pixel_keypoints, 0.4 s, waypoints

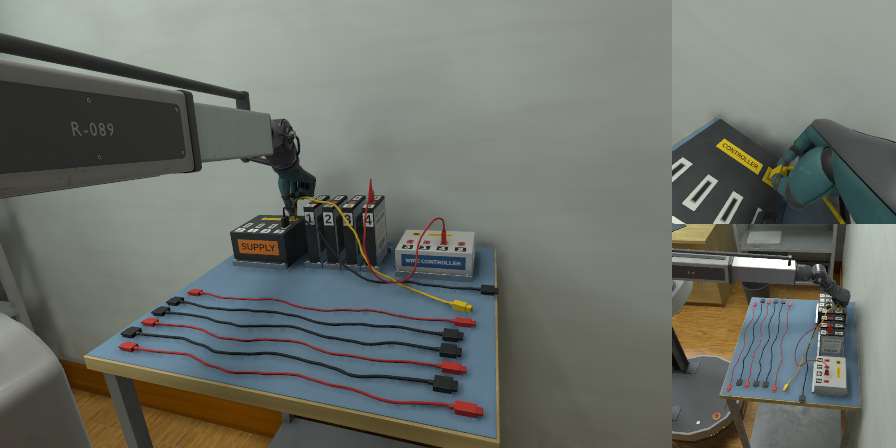R -109 -37 1016, 0 94 35, 35 -33 88, 0, tips 15 38 121, 17 59 122, 7 33 74, -8 29 68, -16 30 58. Base. Camera 386, -9 -95 -31

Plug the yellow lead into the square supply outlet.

R454417502454488500459483506t506537478i507463480m500500496r500500496l501500500 B500500500
